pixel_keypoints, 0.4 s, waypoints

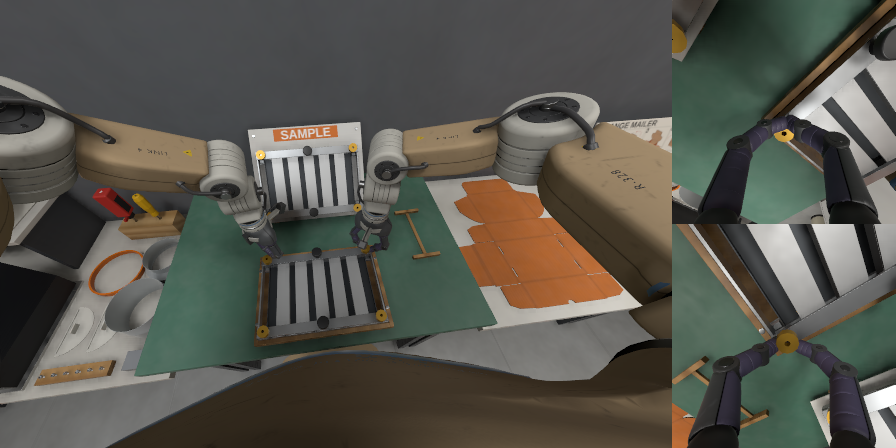R 90 64 638, 0 59 81, -89 -37 27, 16, tips 0 -13 145, 0 20 145. L -179 80 617, 1 57 82, 82 47 -34, 0, tips 0 8 145, 0 -1 143. Base. Camera 605, 0 -59 -81

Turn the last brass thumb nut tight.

R536495498537537496523527500t500494500i500505500 L421507501441550492428535509t500520501i500474504 B500500499
